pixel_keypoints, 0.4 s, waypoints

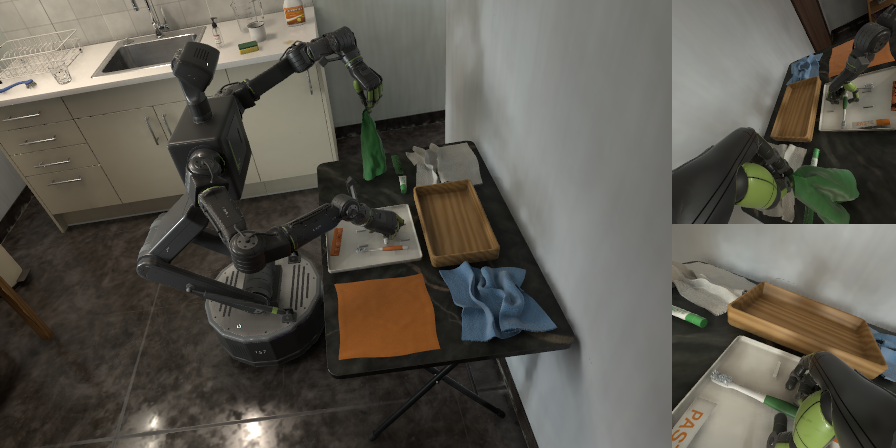R 156 21 1479, 14 46 87, 99 -11 -10, 17, tips 16 24 106, 17 70 107, 7 43 74, -10 39 65, -22 40 58. L 104 -382 1539, 14 73 67, -67 -43 61, 0, tips 14 -45 123, 19 -57 127, 4 -44 124, -12 -47 122, -28 -49 109. Base. Camera 1029, -15 -73 -66

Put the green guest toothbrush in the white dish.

R535421484531467471545460477t500500500i500500500m500500500r500501500l500500501 L508324543510370541514372541t503487495i501520493m500503499r500500500l501500500 B500500500
